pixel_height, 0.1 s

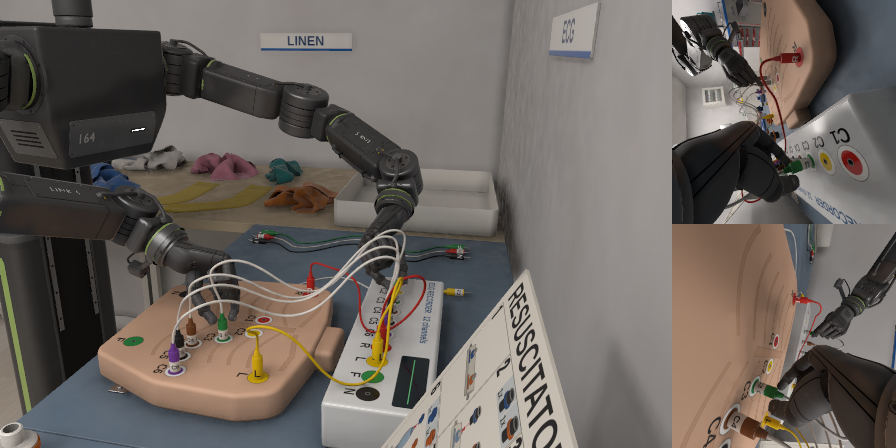R -157 355 700, 34 62 -70, 89 2 45, 6, tips 13 25 104, 13 53 105, 6 36 58, -8 34 53, -18 33 47. L 90 336 781, 38 64 -67, 89 -5 45, 7, tips 13 -26 104, 13 -54 105, 5 -37 59, -8 -34 52, -19 -34 46. Base. Camera 431, 0 30 95, 100 0 0

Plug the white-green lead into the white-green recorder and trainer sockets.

R220308082500500500515t500491501i499511500m500500503r500500502l500500501 L391274102500500500515t500510500i500491500m500501503r500500501l500501501 B500500500
